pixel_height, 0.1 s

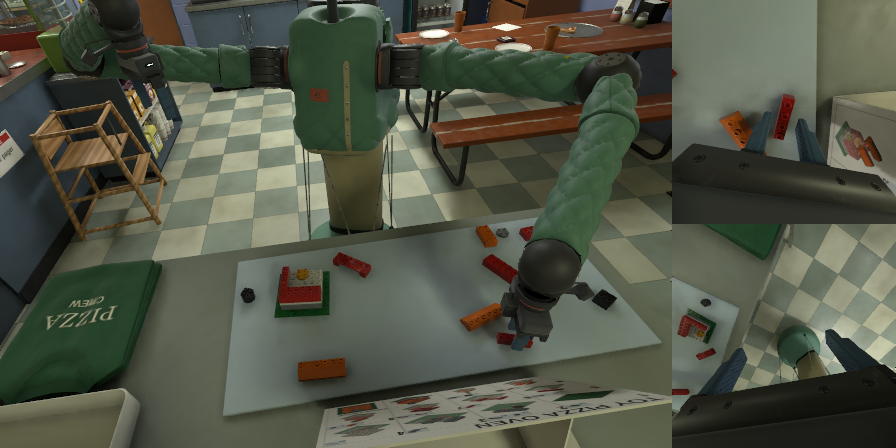R -448 330 818, 0 100 0, -73 0 68, 110. L 310 677 392, 0 100 0, -20 0 -98, 34. Base. Camera 715, -5 66 75, 100 8 0

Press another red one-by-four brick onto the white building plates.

R157107386 L514336028 B500500500
